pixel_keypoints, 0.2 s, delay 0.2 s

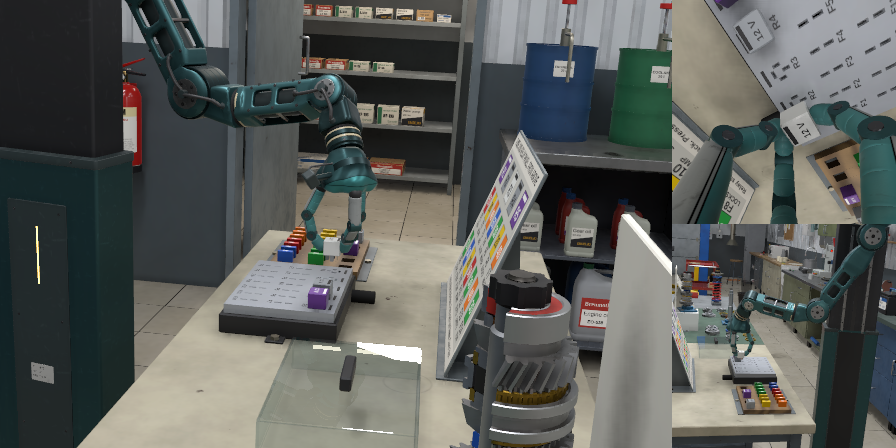R 11 32 1380, -5 97 25, -38 -25 89, 15, tips 0 -6 151, 31 18 152, -5 3 152. Base. Camera 480, 5 -97 -25

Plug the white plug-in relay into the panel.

R504446476506560474496550478t500524483i466480481m531482471 B500500500
